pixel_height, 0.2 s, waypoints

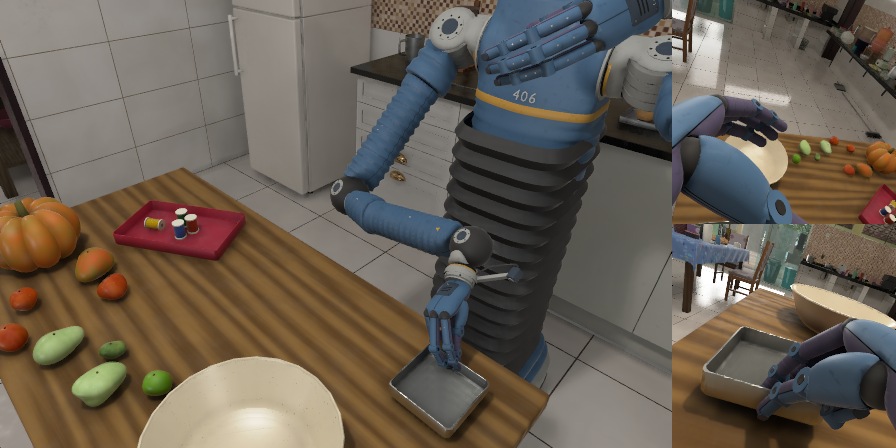R 224 713 600, 7 82 -57, -77 -32 -55, 0, tips 14 34 144, 23 48 143, 6 48 142, -9 36 58. L 229 141 629, -67 48 56, 59 -10 80, 116, tips 15 27 139, 23 -111 142, 6 -111 142, -11 -111 137. Camera 745, 0 55 83, 100 0 0

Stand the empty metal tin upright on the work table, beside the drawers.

R454363025500500500500t503522497i497487494m499491495r500499500 L515042604
